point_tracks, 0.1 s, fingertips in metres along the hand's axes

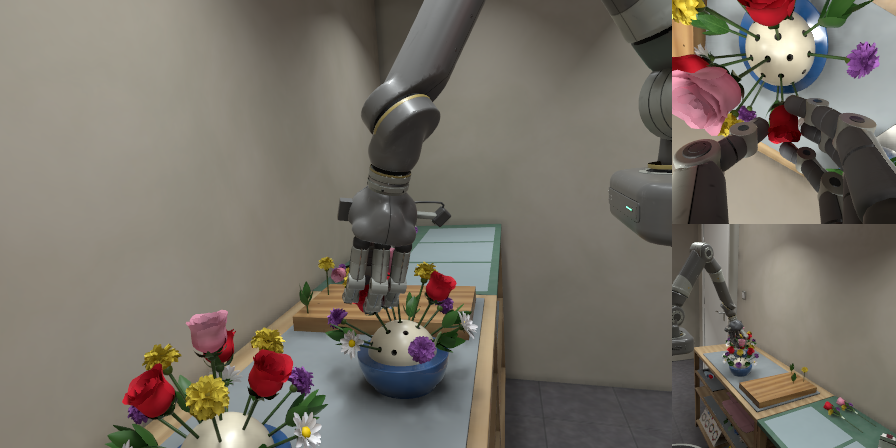R 51 106 739, -13 90 42, 6 43 -90, 36, tips 0 -29 175, 30 9 178, 0 30 178, -30 6 177. Base. Camera 426, -9 -98 -16
0: (379.7, 221.6, 0.689)
1: (365.1, 280.1, 0.764)
2: (369.3, 299.7, 0.714)
3 thumb: (0.000, -0.029, 0.175)
4 index: (0.030, 0.009, 0.178)
5 middle: (0.000, 0.030, 0.178)
6 ring: (-0.030, 0.006, 0.177)
base: (0.000, 0.000, 0.000)

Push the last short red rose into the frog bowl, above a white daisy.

0: (379.7, 222.2, 0.690)
1: (365.1, 279.4, 0.769)
2: (369.9, 301.4, 0.713)
3 thumb: (0.000, -0.033, 0.175)
4 index: (0.030, 0.014, 0.178)
5 middle: (0.000, 0.034, 0.178)
6 ring: (-0.030, 0.011, 0.177)
